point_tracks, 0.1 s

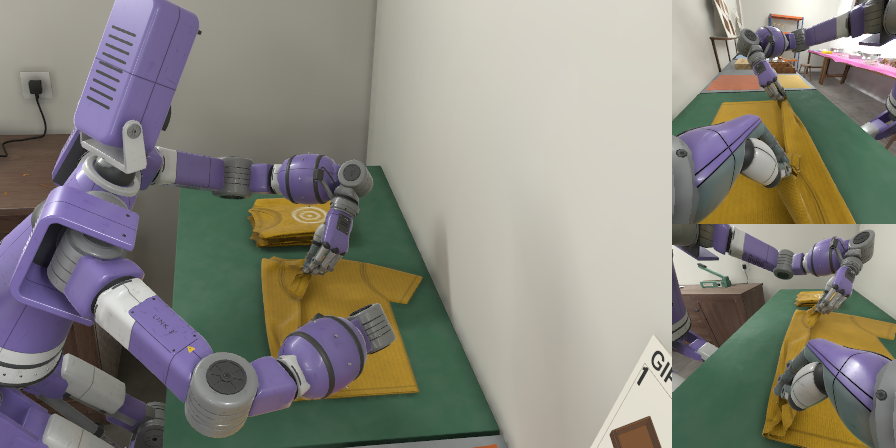R -80 262 1412, -60 73 32, -8 -46 89, 0, tips 13 52 119, 22 47 123, 4 59 127, -12 49 122. L -63 90 1666, -60 73 32, -21 -53 82, 0, tips 15 -47 122, 16 -60 126, 4 -54 125, -12 -50 122. Base. Camera 985, 4 -87 -50
0: (330.7, 319.1, 1.373)
1: (292.2, 366.8, 1.403)
2: (291.9, 360.1, 1.420)
3: (0.013, 0.052, 0.119)
4: (0.022, 0.047, 0.123)
5: (0.004, 0.059, 0.127)
6: (-0.012, 0.049, 0.122)
10: (339.3, 224.2, 1.628)
11: (305.4, 261.4, 1.674)
12: (307.0, 266.7, 1.658)
13: (0.015, -0.047, 0.122)
14: (0.016, -0.060, 0.126)
15: (0.004, -0.054, 0.125)
16: (-0.012, -0.050, 0.122)
base: (0.000, 0.000, 0.000)

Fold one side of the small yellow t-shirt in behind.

0: (334.9, 322.3, 1.377)
1: (294.3, 368.7, 1.405)
2: (293.9, 362.1, 1.423)
3: (0.019, 0.071, 0.108)
4: (0.020, 0.037, 0.117)
5: (0.005, 0.044, 0.120)
6: (-0.012, 0.050, 0.122)
10: (344.9, 229.9, 1.636)
11: (309.4, 265.7, 1.682)
12: (310.8, 270.8, 1.665)
13: (0.019, -0.072, 0.108)
14: (0.020, -0.036, 0.116)
15: (0.005, -0.045, 0.120)
